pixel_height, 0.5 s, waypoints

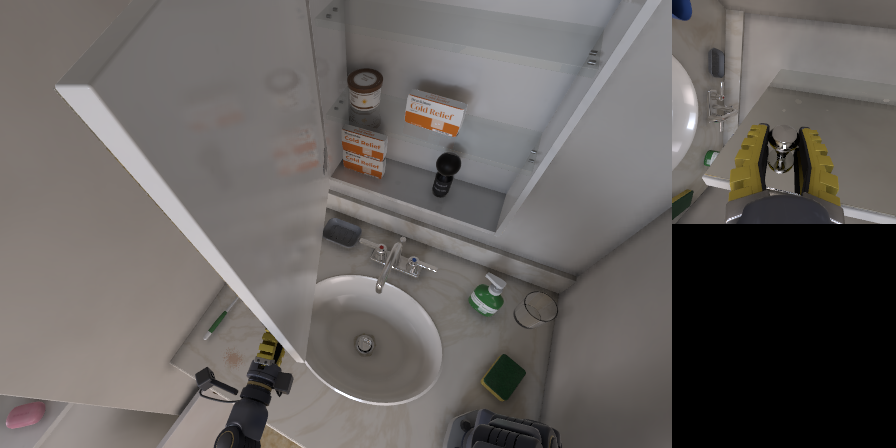R -133 557 155, 22 14 97, 2 -99 14, 32. Camera 616, -6 84 54, 100 7 0

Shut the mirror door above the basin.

R339326058499529501489
